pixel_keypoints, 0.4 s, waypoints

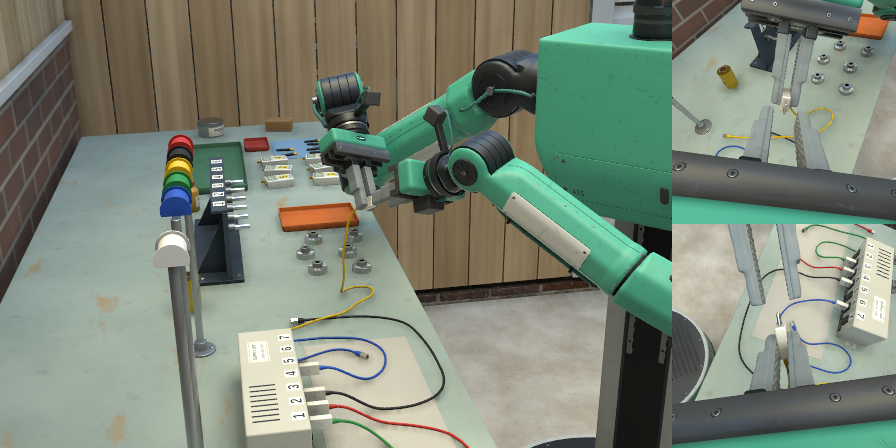R 49 -36 1421, 19 89 -41, -81 -9 -58, 9. L 80 -40 1377, -59 23 78, 81 10 58, 22. Camera 700, -3 -93 -36

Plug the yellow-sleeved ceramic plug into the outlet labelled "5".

R510370477532469480521469485 L658420471612454473592449473
